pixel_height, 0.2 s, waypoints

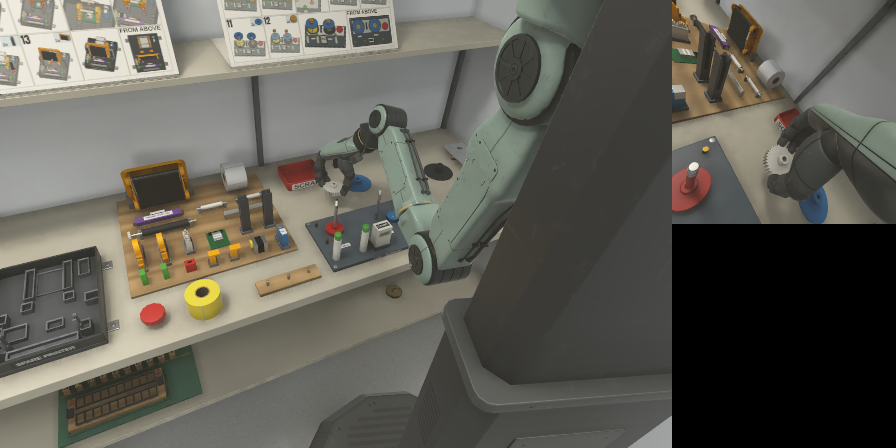R 34 675 916, 0 100 1, -79 -1 61, 47, tips 20 23 148, 31 89 150, 8 88 150, -13 51 68. Base. Camera 747, 4 67 75, 100 -6 0

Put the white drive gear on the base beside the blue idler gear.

R347178109500518500485t501520496i499490498m500489497r500500500 B500500500
